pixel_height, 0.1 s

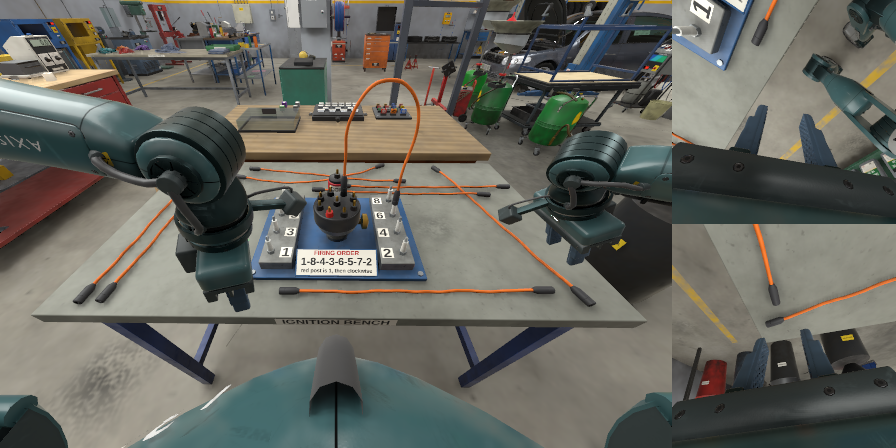R 432 323 279, 50 87 3, -6 0 100, 40. L -140 291 175, -13 99 2, 34 6 -94, 40. Base. Head 0 43. Camera 465, 0 68 73, 100 0 0

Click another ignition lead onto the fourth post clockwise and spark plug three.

R560251131500501500500 L247283168498504505500 B500500500 E500500
